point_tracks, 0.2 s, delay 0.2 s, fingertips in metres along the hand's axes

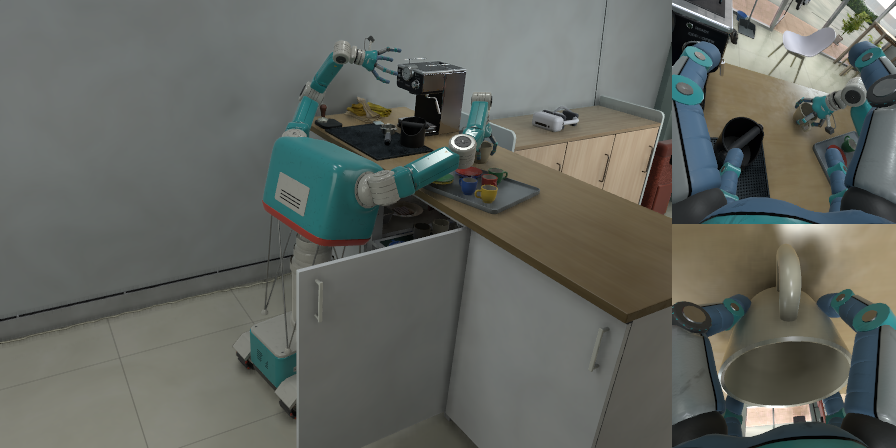R 568 -283 2315, 12 82 56, 34 -56 75, 71, tips 0 -41 123, 41 0 123, 0 43 123, -42 0 123. L 227 -629 2346, 96 19 22, 29 -76 -58, 120, tips 0 67 123, 66 0 123, 0 -66 123, -67 0 123. Base. Camera 1618, 3 -90 -43
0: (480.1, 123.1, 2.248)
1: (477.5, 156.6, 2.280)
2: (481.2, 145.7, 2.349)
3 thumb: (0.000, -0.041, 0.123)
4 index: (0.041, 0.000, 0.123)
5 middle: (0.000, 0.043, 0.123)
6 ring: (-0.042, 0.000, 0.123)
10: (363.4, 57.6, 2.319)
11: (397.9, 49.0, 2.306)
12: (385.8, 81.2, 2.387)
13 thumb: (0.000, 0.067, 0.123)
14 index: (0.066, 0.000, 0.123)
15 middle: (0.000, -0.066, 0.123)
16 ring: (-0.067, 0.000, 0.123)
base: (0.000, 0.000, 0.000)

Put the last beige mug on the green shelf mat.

0: (479.2, 115.4, 2.225)
1: (478.8, 147.8, 2.272)
2: (481.8, 137.4, 2.325)
3 thumb: (0.000, -0.029, 0.120)
4 index: (0.021, 0.000, 0.118)
5 middle: (0.000, 0.021, 0.118)
6 ring: (-0.022, 0.000, 0.118)
10: (363.3, 57.6, 2.319)
11: (397.9, 49.0, 2.306)
12: (385.8, 81.2, 2.386)
14 index: (0.067, 0.000, 0.123)
15 middle: (0.000, -0.067, 0.123)
16 ring: (-0.066, 0.000, 0.123)
base: (0.000, 0.000, -0.001)
